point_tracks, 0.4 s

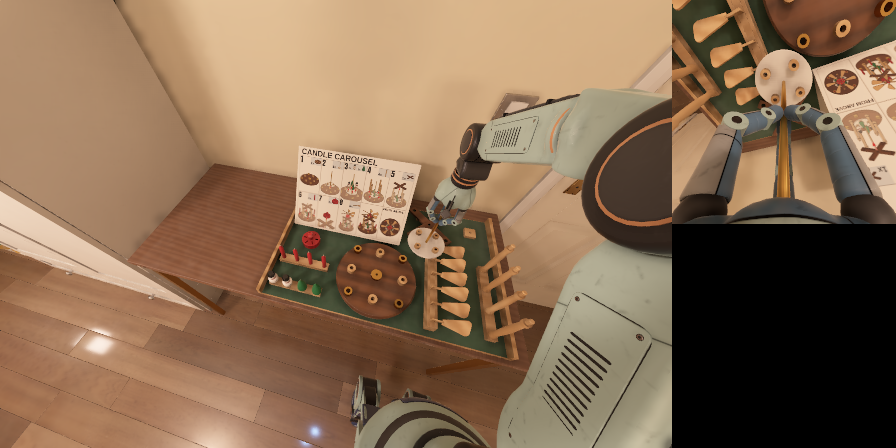R 304 -15 656, 1 59 81, -44 -72 53, 3, tips 0 -10 146, 8 4 146, -8 5 147. Base. Camera 743, 0 -59 -81
0: (456.6, 188.8, 0.559)
1: (441.6, 220.8, 0.650)
2: (436.3, 215.3, 0.662)
3: (0.000, -0.010, 0.146)
4: (0.008, 0.004, 0.146)
5: (-0.008, 0.005, 0.147)
base: (0.000, 0.000, 0.000)

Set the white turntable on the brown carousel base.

0: (428.7, 202.2, 0.535)
1: (416.6, 233.2, 0.626)
2: (412.2, 227.9, 0.637)
3: (0.000, -0.001, 0.141)
4: (-0.004, -0.002, 0.139)
5: (0.004, -0.003, 0.139)
